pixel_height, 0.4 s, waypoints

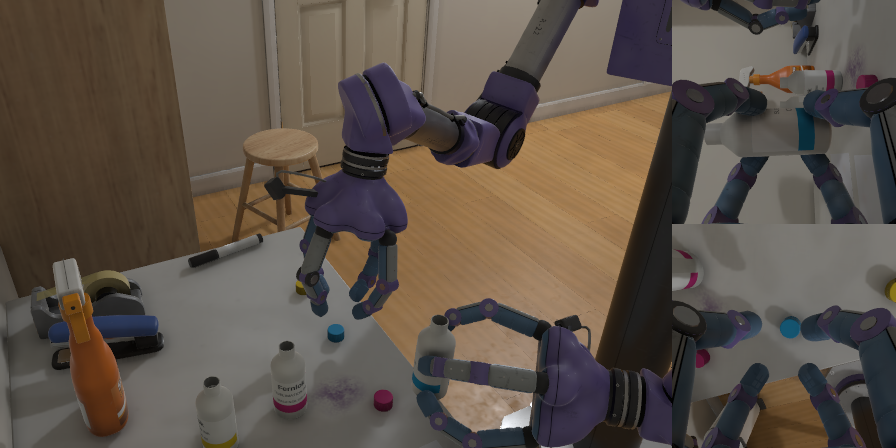R 3 550 691, -16 97 -18, 66 24 71, 55, tips 0 -40 179, 34 0 179, 0 34 179, -35 0 179. L 110 519 524, -96 3 29, 22 70 67, 54, tips 0 37 178, 36 2 177, -2 -37 177, -38 -1 177. Camera 623, 0 53 85, 100 1 0

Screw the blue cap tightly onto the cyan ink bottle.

R339296068503498500488t500510499i493500498m500494498r508500498 L436365104500500500484t498479490i476485488m516527486r527517486
